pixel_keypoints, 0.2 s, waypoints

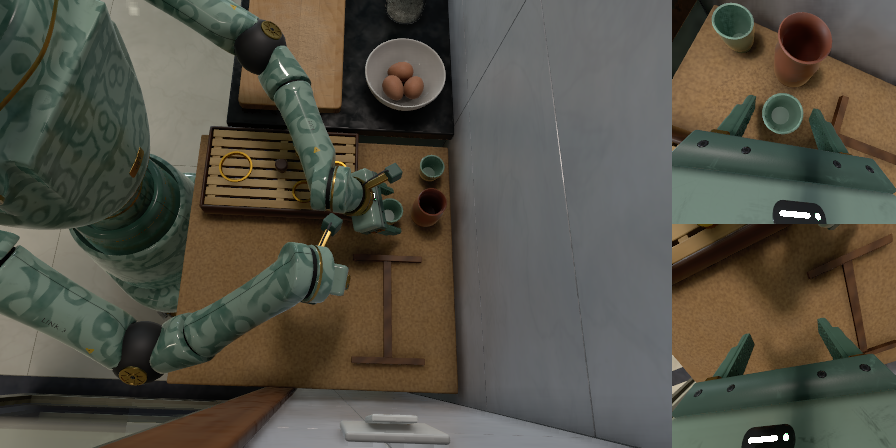R -35 94 827, 4 14 99, 98 18 -7, 90. L 111 -26 932, 57 16 80, 14 95 -29, 76. Base. Camera 914, 4 -30 -95

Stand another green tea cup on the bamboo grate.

R474574500 L523462505558513504550447504 B500500500
